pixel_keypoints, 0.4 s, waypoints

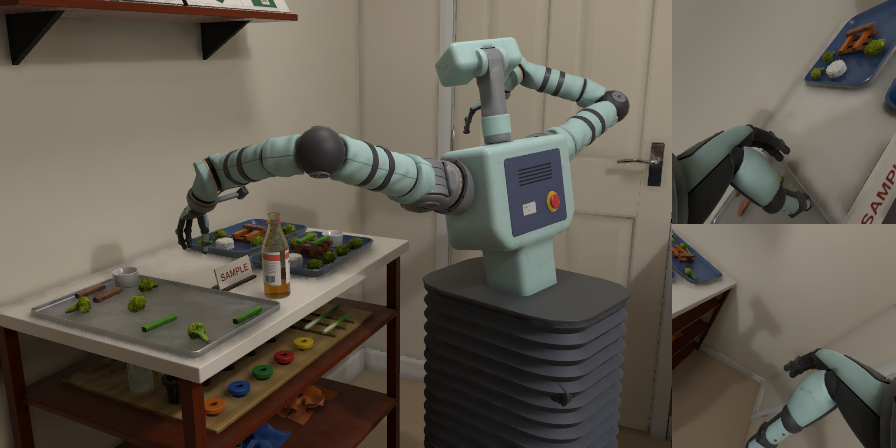R 427 -275 1969, 2 97 25, -68 -17 72, 81, tips 13 -10 103, 18 89 104, 3 90 105. L -316 50 1492, 2 97 25, 75 15 -65, 52, tips 12 -7 104, 20 -72 106, 6 -71 105. Base. Camera 508, -2 -97 -25

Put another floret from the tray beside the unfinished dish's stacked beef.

R643300500 L351476395361570387350555406t500500500i500500500m500500500 B500500500
